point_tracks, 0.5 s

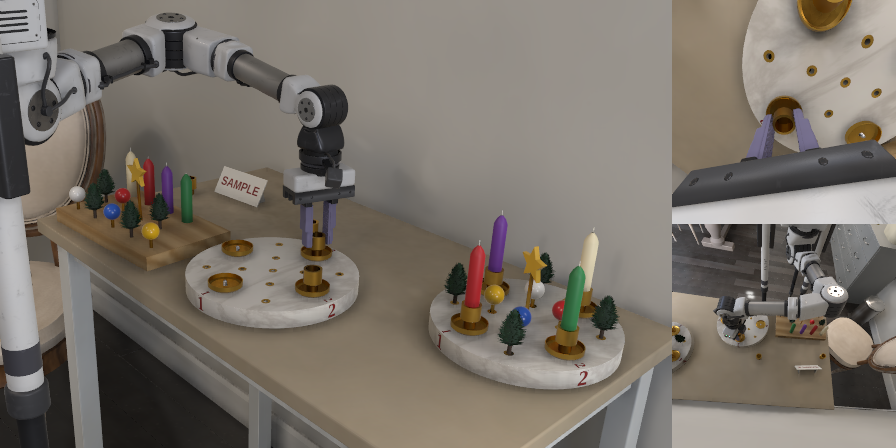R -31 23 1322, -4 93 36, -87 14 -47, 28. Base. Camera 575, 5 -93 -37
0: (318.8, 168.5, 1.278)
1: (328.7, 234.6, 1.333)
2: (303.7, 238.8, 1.310)
base: (0.000, 0.000, 0.000)

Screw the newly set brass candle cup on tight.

0: (318.7, 168.1, 1.278)
1: (321.4, 237.6, 1.316)
2: (312.0, 234.6, 1.327)
